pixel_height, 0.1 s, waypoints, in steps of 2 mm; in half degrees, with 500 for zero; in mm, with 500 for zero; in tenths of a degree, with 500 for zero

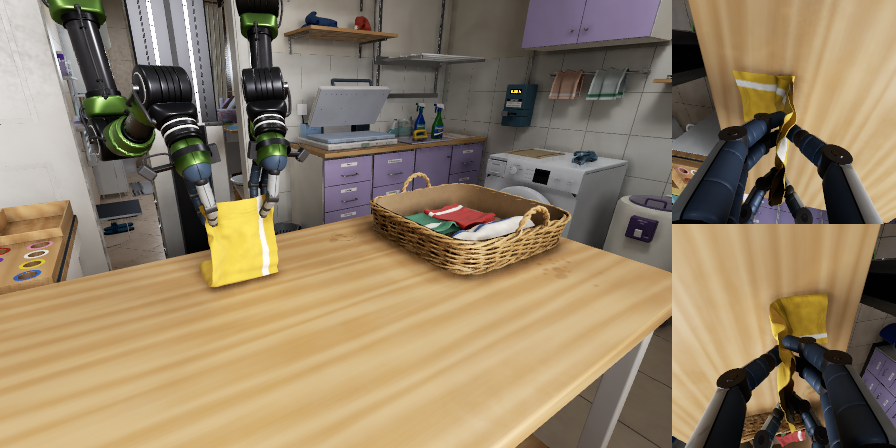R -235 226 616, 10 97 20, -52 -12 84, 0, tips 0 -5 147, 12 7 148, -12 6 148. L -148 226 669, -20 98 2, 52 12 -84, 0, tips 0 6 147, 12 -5 148, -12 -5 147. Base. Camera 1263, 0 36 93, 100 0 0

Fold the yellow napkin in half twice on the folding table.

R211222514496500498501t500519489i500484492m500485493 L263212514496500497500t500481490i500517492m500514493 B501500500
